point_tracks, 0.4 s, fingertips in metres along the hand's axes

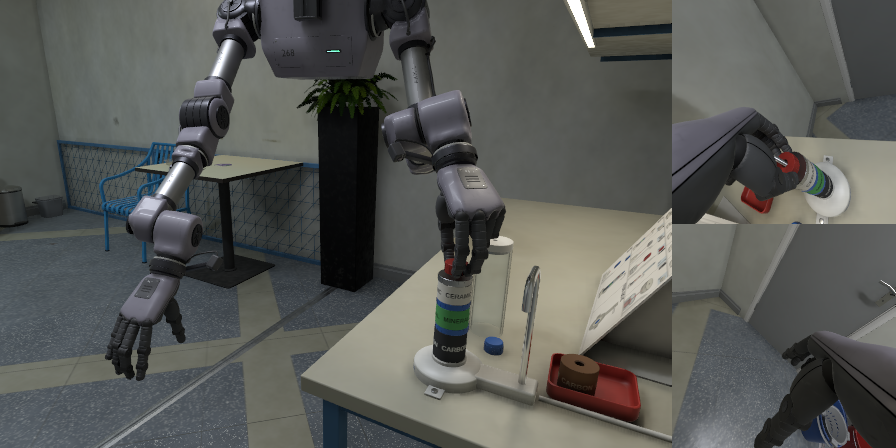R -315 231 783, 0 96 28, -33 26 -91, 96, tips 15 -12 123, 26 105 124, 5 106 125, -16 106 122, -40 102 103. L 171 55 626, 0 96 28, -17 -27 95, 23, tips 15 -28 124, 22 -66 125, 5 -66 125, -12 -42 56, -28 -39 51. Base. Camera 1226, 0 -96 -28
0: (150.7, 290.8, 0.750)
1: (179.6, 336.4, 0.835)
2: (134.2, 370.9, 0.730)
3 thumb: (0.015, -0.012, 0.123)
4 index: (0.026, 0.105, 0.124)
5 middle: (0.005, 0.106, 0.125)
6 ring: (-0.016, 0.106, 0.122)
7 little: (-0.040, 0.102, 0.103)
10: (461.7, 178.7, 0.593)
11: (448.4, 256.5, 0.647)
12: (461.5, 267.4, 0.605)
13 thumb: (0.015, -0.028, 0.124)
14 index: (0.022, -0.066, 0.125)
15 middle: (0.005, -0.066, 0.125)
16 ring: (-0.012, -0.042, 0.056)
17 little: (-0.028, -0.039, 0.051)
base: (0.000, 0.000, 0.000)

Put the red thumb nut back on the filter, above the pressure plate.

0: (150.9, 290.9, 0.750)
1: (179.7, 336.5, 0.835)
2: (134.3, 370.9, 0.730)
10: (461.6, 180.0, 0.594)
11: (454.4, 259.5, 0.640)
12: (455.0, 266.4, 0.614)
13 thumb: (0.016, -0.044, 0.120)
14 index: (0.021, -0.057, 0.123)
15 middle: (0.005, -0.059, 0.122)
16 ring: (-0.011, -0.041, 0.057)
17 little: (-0.027, -0.039, 0.051)
